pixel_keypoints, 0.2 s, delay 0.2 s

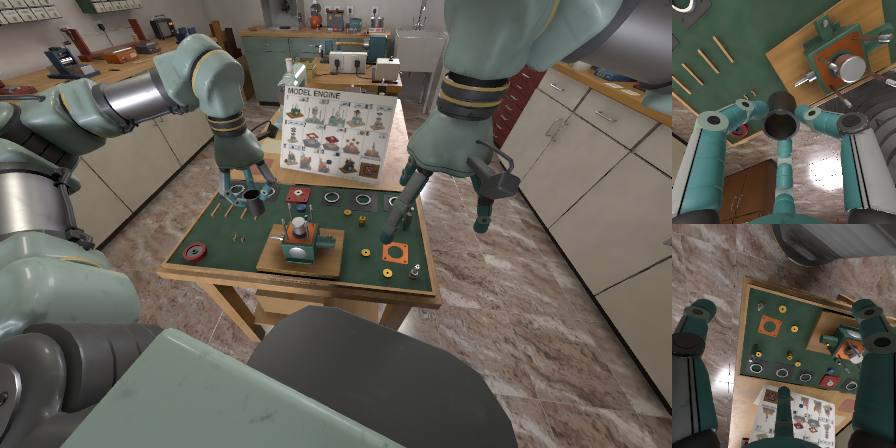R 136 -21 348, 0 68 73, -93 -27 25, 142, tips 0 -82 147, 71 41 147, -71 41 147. L -191 -70 517, 0 67 74, 99 11 -9, 36, tips 0 21 146, 24 -13 146, -26 -14 146. Base. Head 22 47. Camera 535, 0 -68 -74

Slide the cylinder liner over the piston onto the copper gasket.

R616367499642500499536460500 L434363408457445424438443422t500494498i491506497m509505497 B500500500
